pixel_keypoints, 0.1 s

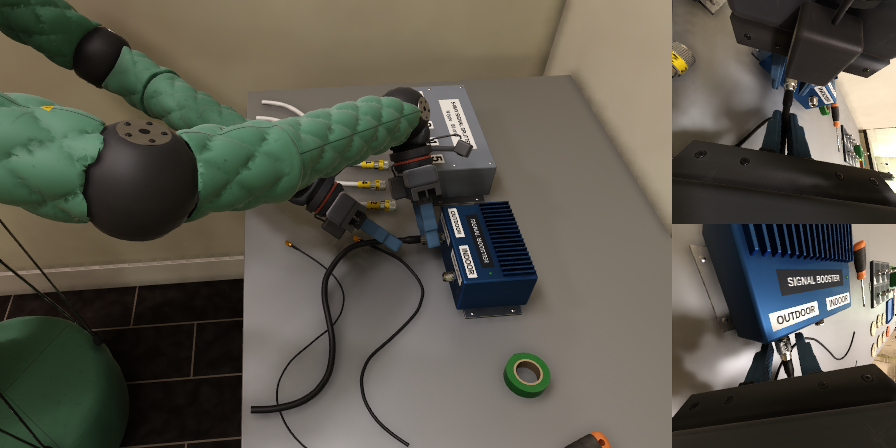R 156 24 977, 24 96 12, 7 11 -99, 31. L 94 31 975, 82 55 11, 7 10 -99, 9. Camera 1637, 0 -67 -75

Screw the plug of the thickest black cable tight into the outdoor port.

R574415528590519490594517512 L496467499557529502554525497
